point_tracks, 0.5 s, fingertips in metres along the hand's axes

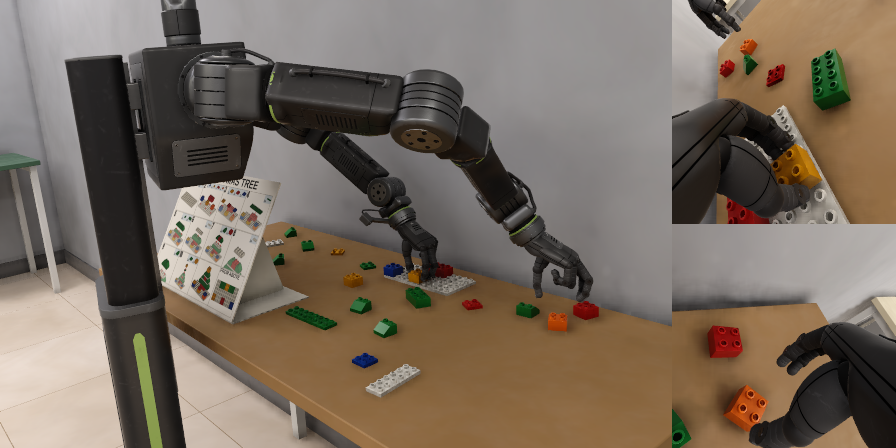R 399 123 1145, 8 96 25, 93 2 -37, 56, tips 13 5 105, 20 73 106, 6 74 105, -8 34 55, -18 33 50. L 185 111 1424, 10 96 25, -65 -13 75, 25, tips 12 -18 104, 20 -56 105, 5 -56 105, -9 -36 47, -19 -35 43. Base. Camera 506, -8 -96 -25
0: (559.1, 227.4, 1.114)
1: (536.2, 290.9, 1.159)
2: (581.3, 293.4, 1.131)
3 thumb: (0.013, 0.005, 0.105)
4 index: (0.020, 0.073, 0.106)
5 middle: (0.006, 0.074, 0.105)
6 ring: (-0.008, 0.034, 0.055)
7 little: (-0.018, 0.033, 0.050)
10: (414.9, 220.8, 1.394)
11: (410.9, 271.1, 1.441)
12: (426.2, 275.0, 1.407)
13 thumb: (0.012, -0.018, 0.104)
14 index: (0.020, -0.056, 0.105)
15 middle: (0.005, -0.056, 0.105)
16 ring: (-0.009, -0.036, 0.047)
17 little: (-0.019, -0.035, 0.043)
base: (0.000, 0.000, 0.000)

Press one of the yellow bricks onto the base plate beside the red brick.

0: (559.4, 227.6, 1.115)
1: (536.4, 291.0, 1.159)
2: (581.6, 293.6, 1.131)
3 thumb: (0.012, 0.004, 0.105)
4 index: (0.020, 0.074, 0.106)
7 little: (-0.017, 0.033, 0.050)
10: (415.4, 225.8, 1.397)
11: (413.6, 276.5, 1.438)
12: (424.0, 279.2, 1.415)
13 thumb: (0.017, -0.052, 0.091)
14 index: (0.018, -0.039, 0.099)
15 middle: (0.004, -0.040, 0.098)
16 ring: (-0.009, -0.035, 0.047)
17 little: (-0.018, -0.035, 0.043)
